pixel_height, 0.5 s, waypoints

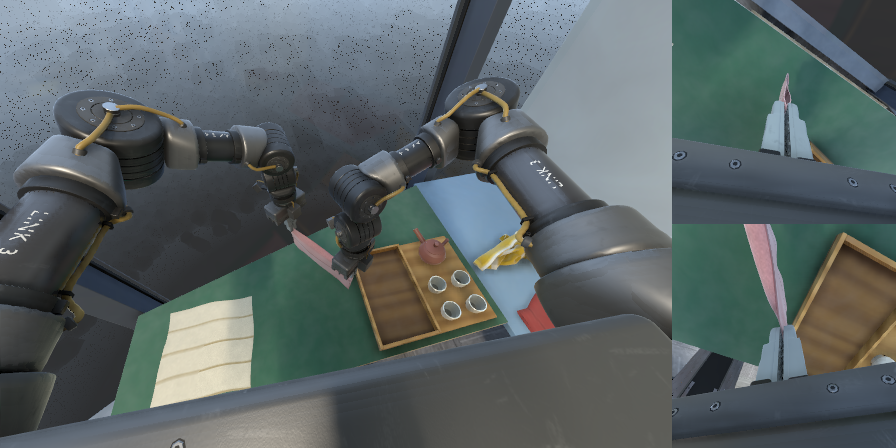R 42 561 268, 0 100 0, 64 0 77, 2. L -139 560 422, 0 100 0, 64 0 77, 3. Base. Camera 733, 0 79 61, 100 0 0

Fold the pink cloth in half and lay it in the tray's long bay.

R351271172500501500498 L291225172500501500501 B500500431
